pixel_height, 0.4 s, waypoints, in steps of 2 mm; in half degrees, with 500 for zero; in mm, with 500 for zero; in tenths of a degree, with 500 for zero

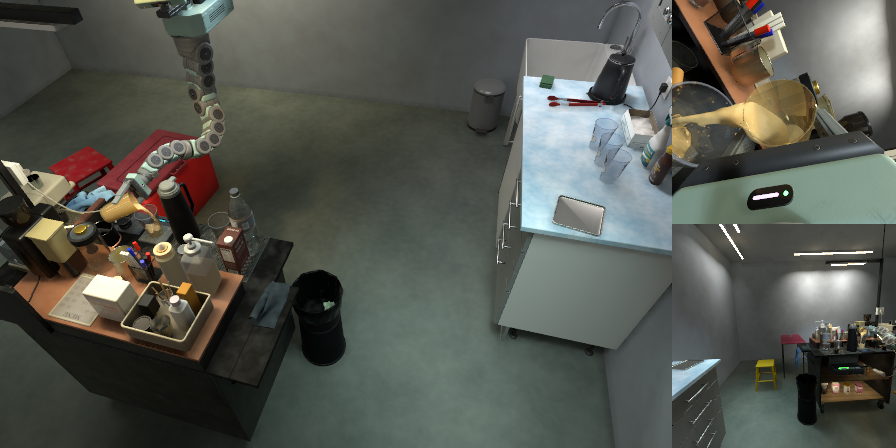R -923 1215 1292, -27 14 -95, -20 -98 -9, 79. Base. Camera 2230, -4 72 69, 100 5 0

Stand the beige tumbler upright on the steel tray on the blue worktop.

R121208508505500489490 B500500500
